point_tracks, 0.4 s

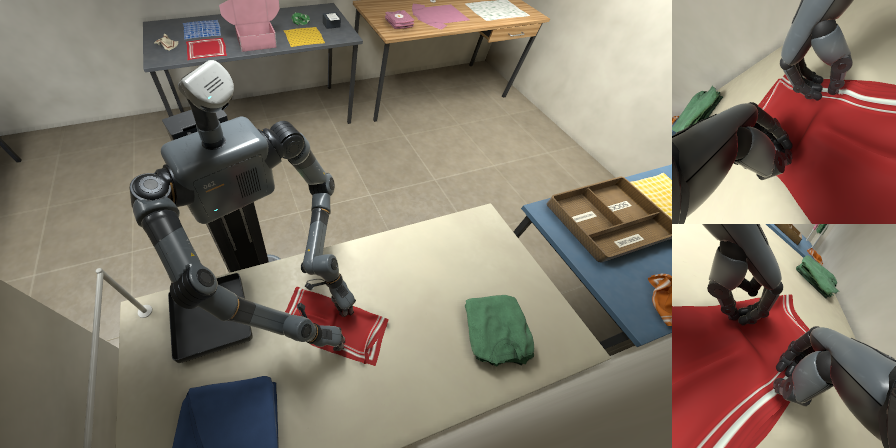R -22 425 1219, -4 58 81, 100 -2 7, 10, tips 17 36 122, 25 62 123, 6 63 123, -14 64 121. L 18 331 1290, -4 60 80, -70 -59 40, 0, tips 18 -43 120, 24 -57 122, 6 -58 122, -13 -40 60. Base. Camera 1252, 4 -59 -81
0: (330.1, 328.4, 1.122)
1: (325.0, 339.2, 1.218)
2: (333.2, 338.9, 1.220)
3: (0.017, 0.036, 0.122)
4: (0.025, 0.062, 0.123)
5: (0.006, 0.063, 0.123)
6: (-0.014, 0.064, 0.121)
10: (341.5, 295.5, 1.194)
11: (337.9, 306.7, 1.294)
12: (341.5, 310.3, 1.286)
13: (0.018, -0.043, 0.120)
14: (0.024, -0.057, 0.122)
15: (0.006, -0.058, 0.122)
16: (-0.013, -0.040, 0.060)
base: (0.000, 0.000, 0.000)

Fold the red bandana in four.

0: (330.1, 329.0, 1.124)
1: (323.4, 339.8, 1.220)
2: (334.4, 339.4, 1.223)
3: (0.016, 0.028, 0.124)
4: (0.025, 0.065, 0.125)
5: (0.006, 0.064, 0.125)
6: (-0.014, 0.063, 0.121)
10: (341.5, 296.0, 1.198)
11: (337.2, 306.4, 1.300)
12: (342.1, 311.2, 1.289)
13: (0.018, -0.035, 0.123)
14: (0.024, -0.060, 0.124)
15: (0.006, -0.060, 0.124)
16: (-0.013, -0.041, 0.060)
